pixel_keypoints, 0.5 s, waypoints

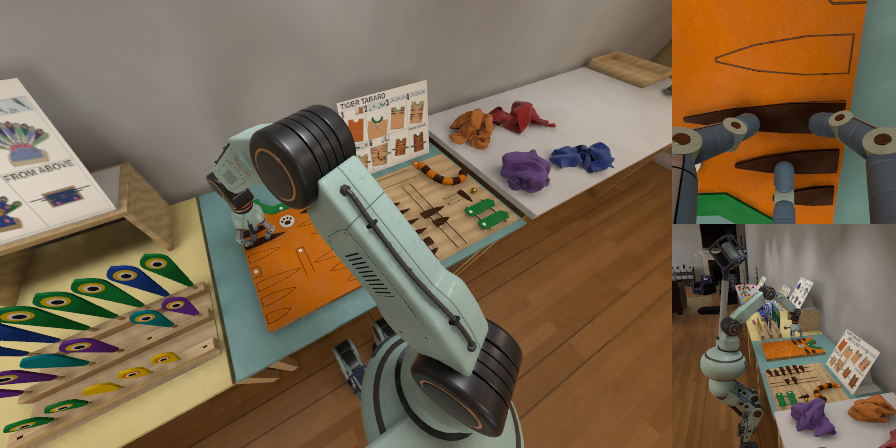R -265 37 756, -1 57 82, -100 -8 5, 47, tips 0 -31 147, 27 16 147, -27 16 146. Base. Head -28 55. Camera 692, 0 -57 -82

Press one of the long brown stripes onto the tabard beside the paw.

R412484515434517513412515514t500500500i500500500m500500500 B500500500
